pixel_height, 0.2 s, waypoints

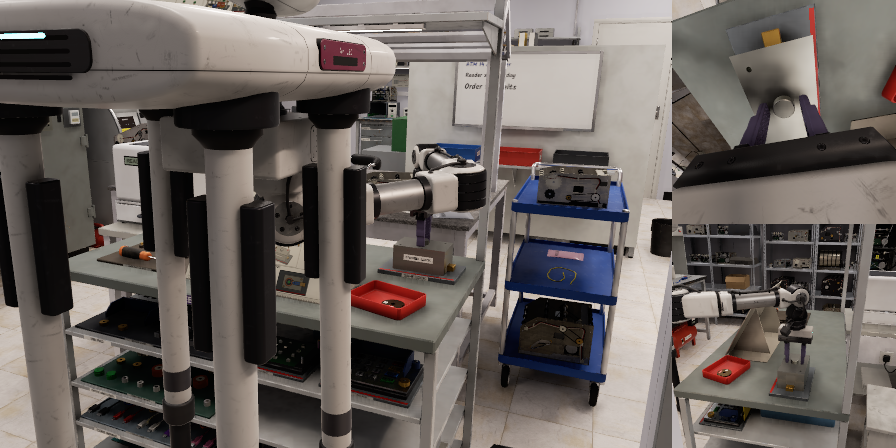R 239 421 1468, 1 100 0, -42 0 -91, 42. Base. Camera 514, 0 25 97, 100 -1 0

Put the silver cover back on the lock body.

R423238096 B500500500
